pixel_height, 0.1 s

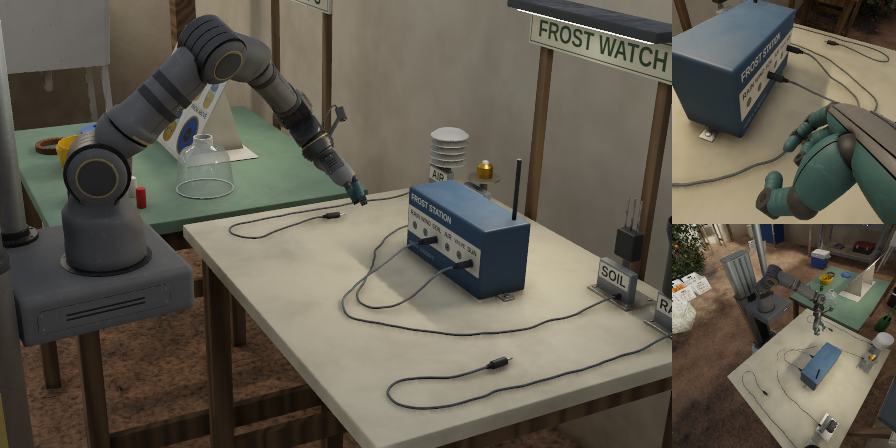R 54 634 1665, 44 83 33, 37 17 -91, 14, tips 14 21 91, 14 58 91, 6 36 62. Camera 728, 0 38 92, 100 -1 0

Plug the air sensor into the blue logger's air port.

R335192085493501496501t500500500i500501500m500500500
